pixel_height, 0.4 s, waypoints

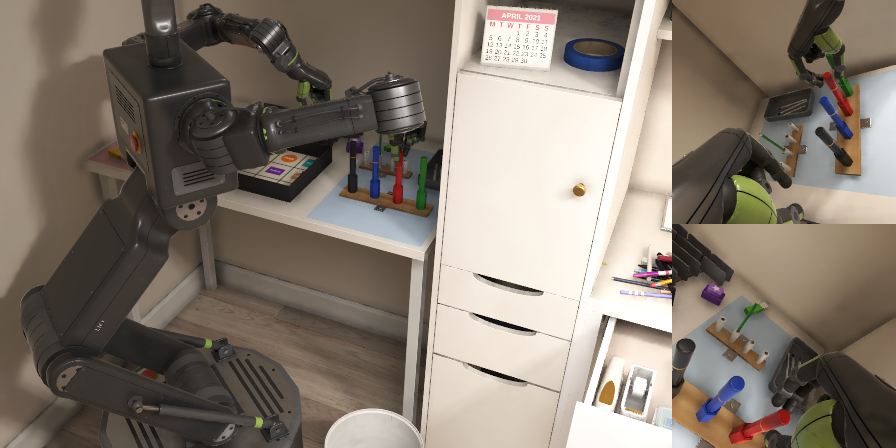R 145 865 1620, 0 100 0, 40 0 92, 22, tips 15 28 124, 23 65 125, 7 65 126, -10 40 66, -21 39 59. L -51 813 1719, 0 100 0, -98 0 -17, 8, tips 15 -30 125, 16 -63 126, 6 -43 74, -10 -40 66, -22 -39 59. Base. Camera 1006, 0 55 84, 100 0 0

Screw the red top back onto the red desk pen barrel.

R399152141500505500488t500506500i500493500m499492500r500500500l500500500 L315114194500500500499i500500500m500500499r500500500l500500500 B500500500
